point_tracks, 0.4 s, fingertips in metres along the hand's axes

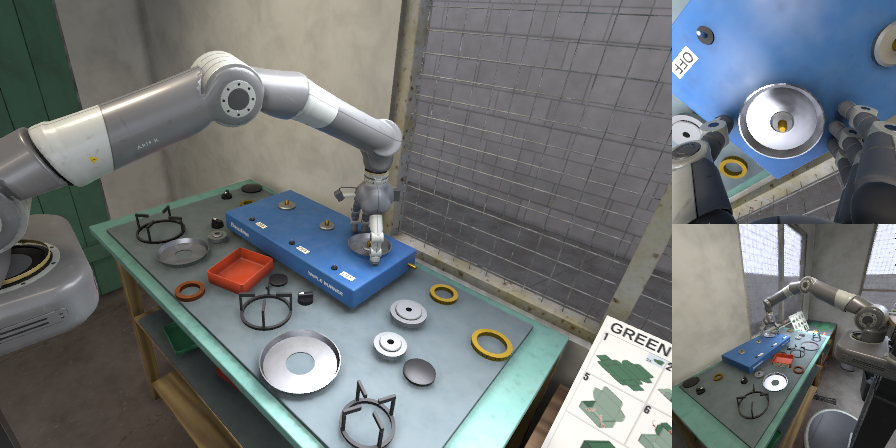R 90 45 1064, -5 87 49, -10 -50 86, 133, tips 0 -82 175, 30 80 177, 0 74 179, -30 77 178. Base. Camera 1515, 5 -88 -48
0: (372.6, 199.6, 1.005)
1: (373.6, 255.6, 0.998)
2: (363.9, 225.4, 1.130)
3 thumb: (0.000, -0.082, 0.175)
4 index: (0.030, 0.080, 0.177)
5 middle: (0.000, 0.074, 0.179)
6 ring: (-0.030, 0.077, 0.178)
base: (0.000, 0.000, 0.000)

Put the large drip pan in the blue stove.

0: (373.7, 189.5, 0.992)
1: (374.5, 245.5, 0.988)
2: (365.0, 217.2, 1.114)
3 thumb: (0.000, -0.076, 0.175)
4 index: (0.030, 0.075, 0.177)
5 middle: (0.000, 0.074, 0.178)
6 ring: (-0.030, 0.074, 0.178)
